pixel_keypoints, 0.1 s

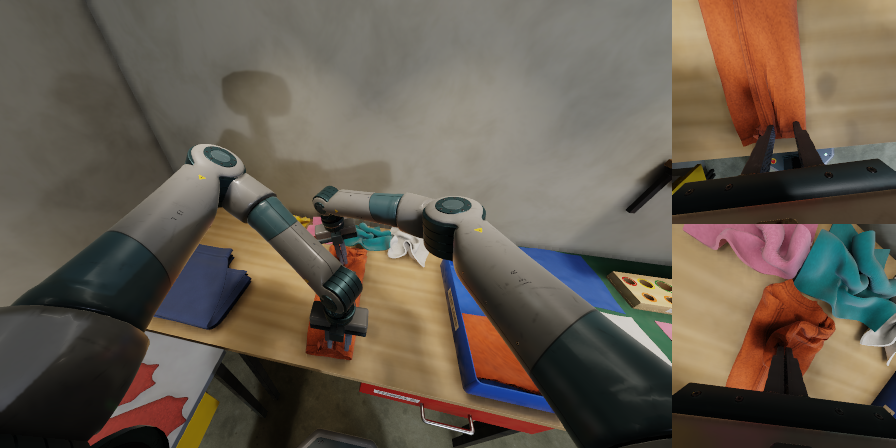R 27 130 809, 20 76 62, 98 -20 -6, 2. L 6 325 609, 0 76 65, 99 11 -12, 34. Base. Camera 676, 0 -76 -65

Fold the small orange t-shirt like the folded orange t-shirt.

R500516500504553500509551500 L502645500509678501494674499 B500500500
